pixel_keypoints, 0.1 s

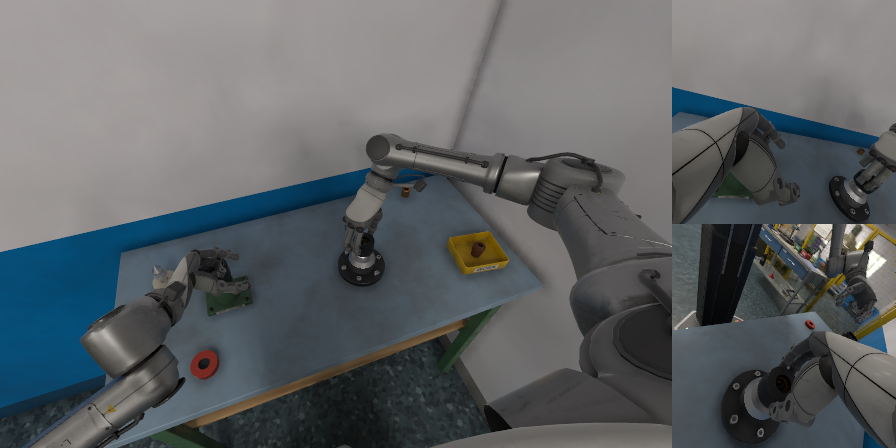R 69 44 801, 1 66 75, -68 55 -48, 45, tips 14 20 134, 26 82 135, 6 81 135, -11 47 60. L -198 93 637, 70 9 71, 50 65 -57, 37, tips 13 -14 134, 17 -87 135, 7 -47 80, -11 -43 71. Base. Head -20 48. Camera 739, 0 -67 -75

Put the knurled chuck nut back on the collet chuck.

R530476501536520488518528514t502530492i498484497m500485495r500500500 L339568500407584497397550503t500500500i500500500m500500500r500500500 B500500500
